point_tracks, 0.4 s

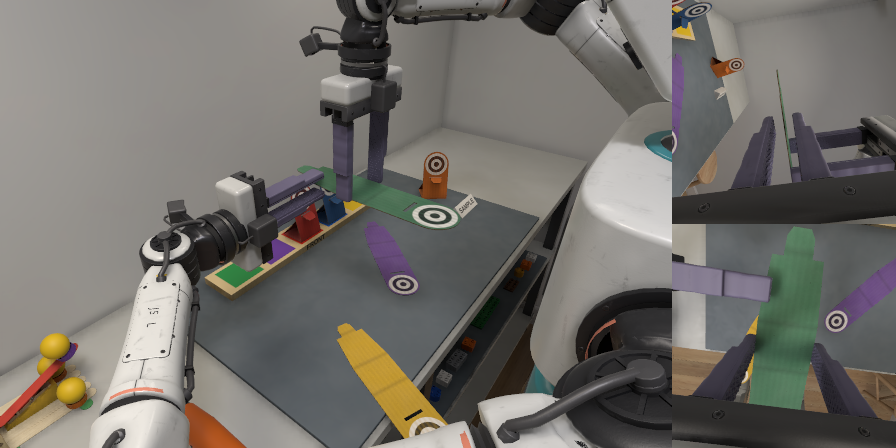R 38 -64 664, 0 85 53, 64 -41 65, 69. L -35 -62 684, 64 -42 64, -2 -84 -54, 22. Base. Camera 1412, -1 -84 -53
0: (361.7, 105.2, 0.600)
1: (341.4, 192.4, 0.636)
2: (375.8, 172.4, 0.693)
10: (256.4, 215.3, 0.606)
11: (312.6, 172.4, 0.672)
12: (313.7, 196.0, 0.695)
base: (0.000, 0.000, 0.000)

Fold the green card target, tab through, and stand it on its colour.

0: (361.7, 105.2, 0.601)
1: (342.7, 191.7, 0.638)
2: (374.7, 173.0, 0.691)
10: (270.2, 207.7, 0.623)
11: (323.7, 166.6, 0.689)
12: (324.4, 189.8, 0.712)
